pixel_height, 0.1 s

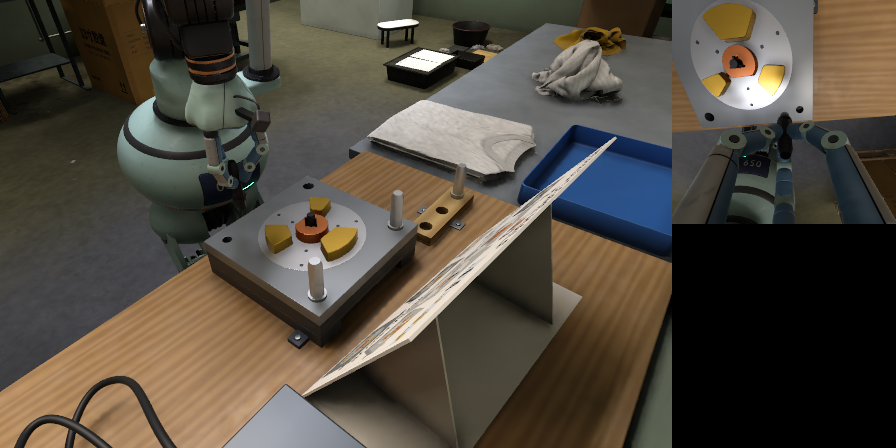R -159 350 560, 1 100 1, -97 1 -26, 8, tips 0 -10 146, 11 6 146, -11 7 146. Base. Camera 533, -2 62 78, 100 3 0

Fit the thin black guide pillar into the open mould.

R217181181500500501514t500524484i471482475m530482476
